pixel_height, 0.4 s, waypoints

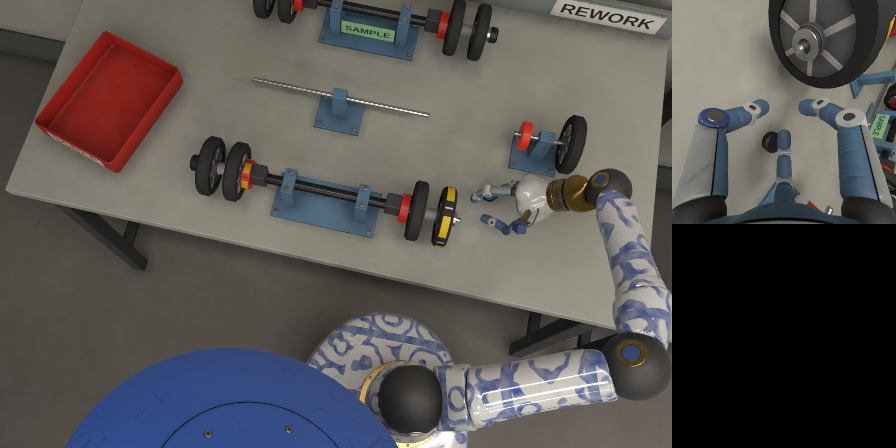R 302 1229 435, -68 72 15, -16 -35 93, 40, tips 0 -28 146, 24 14 146, -24 14 146. Base. Camera 1293, 0 95 30, 100 0 0

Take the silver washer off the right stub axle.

R479214074511500549501t500500500i500500500m501500500 B500500500
